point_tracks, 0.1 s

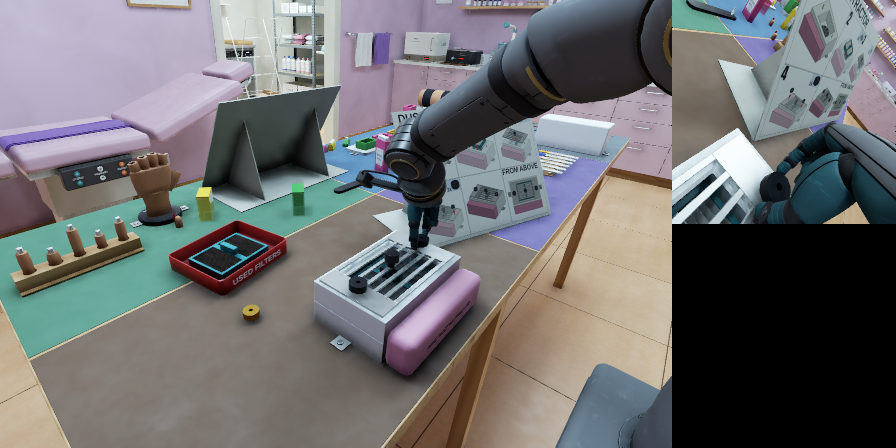R 148 24 659, -2 88 48, 58 -38 72, 19, tips 12 17 105, 13 61 105, 6 37 61. Base. Camera 428, 2 -88 -47
0: (429.0, 172.3, 0.601)
1: (414.3, 241.0, 0.644)
2: (423.7, 232.0, 0.673)
3: (0.012, 0.017, 0.105)
4: (0.013, 0.061, 0.105)
5: (0.006, 0.037, 0.061)
base: (0.000, 0.000, 0.000)

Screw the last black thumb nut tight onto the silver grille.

0: (429.0, 172.3, 0.601)
1: (414.9, 241.2, 0.644)
2: (423.6, 231.9, 0.673)
3: (0.013, 0.017, 0.105)
5: (0.006, 0.037, 0.062)
